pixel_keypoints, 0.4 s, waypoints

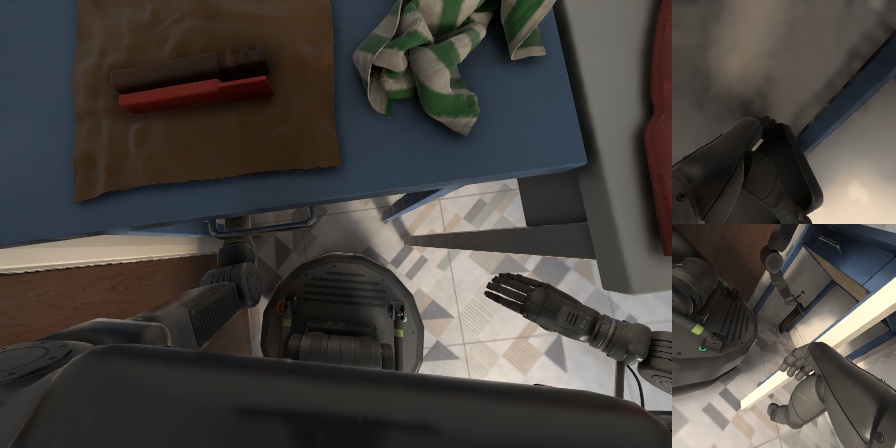R 375 168 504, -14 -2 99, -88 -46 -13, 50, tips 15 14 124, 21 79 125, 4 79 125, -13 79 122, -27 82 110. L -368 -307 694, 6 -93 37, 100 6 -3, 96, tips 15 26 116, 22 -117 117, 5 -116 121, -12 -115 117, -29 -110 98. Base. Head 5 55. Camera 970, -5 -8 -100

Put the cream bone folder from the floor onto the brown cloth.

R725646500t500500500i500500500m500500500r500500500l500500500 L369399506399355507364351509t495482506i499522507m500514502r501513504l500500500 B500500500
